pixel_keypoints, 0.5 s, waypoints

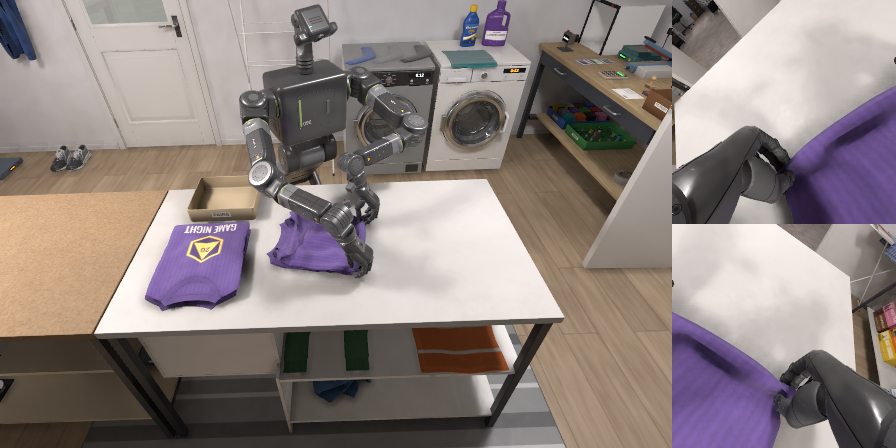R 58 134 1216, -24 65 72, 95 29 5, 4, tips 17 41 122, 21 61 125, 4 60 125, -13 54 122, -28 56 109. L 95 -15 1388, -27 75 61, -95 -30 -5, 4, tips 17 -41 122, 21 -60 125, 4 -59 125, -13 -55 122, -27 -56 109. Base. Camera 925, -3 -76 -65

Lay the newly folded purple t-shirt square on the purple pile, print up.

R520511480508547482513549481t501517493i499486495m501494497r500500500l500500500 L528438484517479485521480484t501480491i499515495m500507498r500502500l500501500
